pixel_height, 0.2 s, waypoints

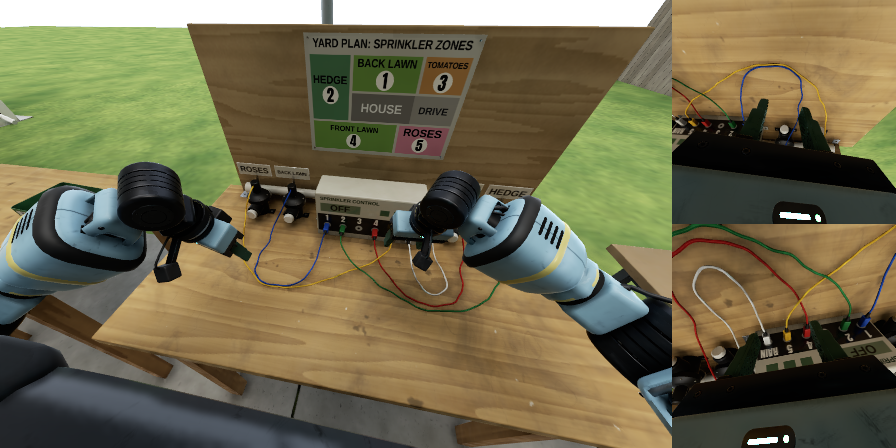R 165 409 363, -7 92 38, -100 -9 3, 70. L -217 377 311, 15 94 32, -91 0 41, 44. Base. Camera 543, 0 69 72, 100 0 0

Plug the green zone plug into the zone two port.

R424247143499496495500 L235250166500500500500 B500500500
